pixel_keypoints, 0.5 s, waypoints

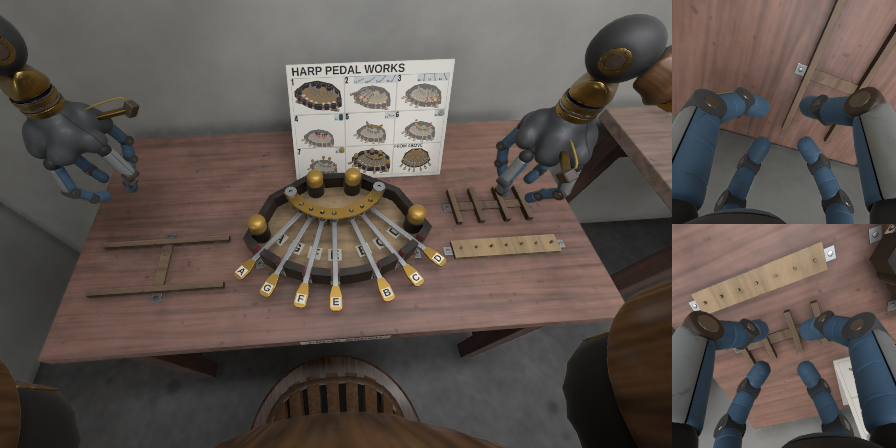R 389 -87 659, -1 53 85, -49 -74 46, 54, tips 0 -36 179, 37 0 178, 0 37 179, -36 0 179. L -460 -90 644, 0 52 85, 93 30 -19, 53, tips 0 36 179, 36 0 178, 0 -36 179, -36 0 179. Base. Head -4 58. Camera 700, 0 -53 -85

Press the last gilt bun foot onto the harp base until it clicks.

R757360484732447484702409490t500500500i500500499m501500499r500500499 L239368500293440502267428499t500499500i501500500m500500499r499500499 B500500500 E499500
